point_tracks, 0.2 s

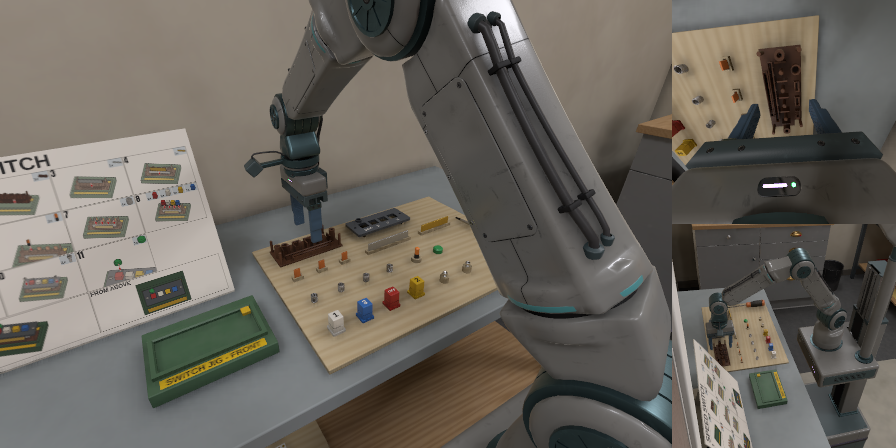R -58 6 719, 5 87 50, -48 -41 77, 71. Camera 1270, -4 -87 -49
0: (300.5, 169.7, 0.660)
1: (316.3, 235.8, 0.684)
2: (297.2, 216.8, 0.754)

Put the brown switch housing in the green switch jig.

0: (300.0, 170.8, 0.660)
1: (315.8, 236.9, 0.684)
2: (296.7, 217.7, 0.754)
